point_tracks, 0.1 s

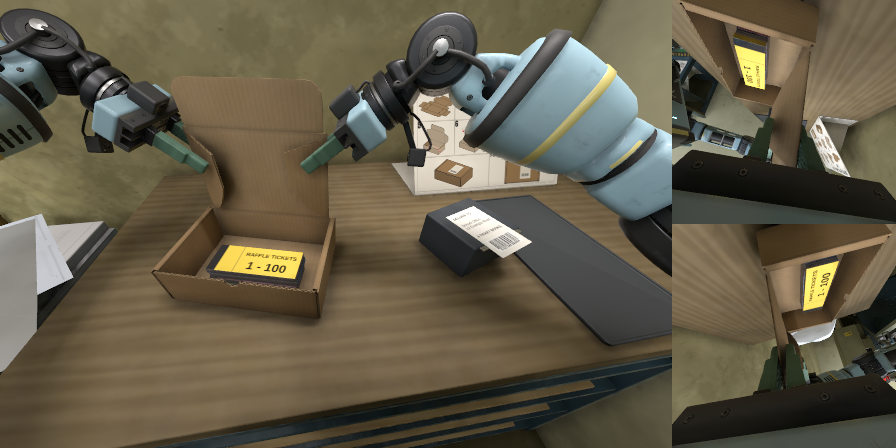R -39 -96 377, -76 44 47, -11 63 -77, 7. L -210 -105 388, 76 55 35, 11 -64 76, 30. Base. Head -1 40. Camera 354, 0 -77 -64
0: (374.6, 110.0, 0.320)
1: (311.8, 157.6, 0.387)
2: (308.6, 165.1, 0.366)
10: (125.0, 103.7, 0.346)
11: (212.2, 151.1, 0.407)
12: (196.1, 164.6, 0.369)
base: (0.000, 0.000, 0.000)
head: (-0.017, 0.695)

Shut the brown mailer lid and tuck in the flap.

0: (374.5, 109.9, 0.320)
1: (311.3, 158.4, 0.384)
2: (308.8, 163.9, 0.369)
10: (126.6, 104.6, 0.349)
11: (210.5, 153.1, 0.403)
12: (200.1, 161.9, 0.379)
head: (-0.018, 0.693)
